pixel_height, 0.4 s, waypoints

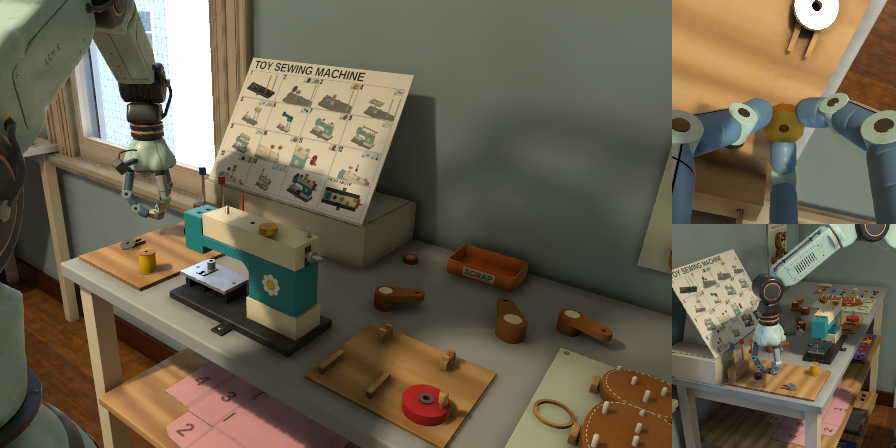R -349 377 981, 0 100 0, -70 0 72, 19, tips 0 -17 146, 15 8 145, -16 9 146. Base. Camera 435, 2 37 93, 100 -5 0

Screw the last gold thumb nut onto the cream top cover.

R164183128499469501485t500518490i477488486m525486484 B500500500
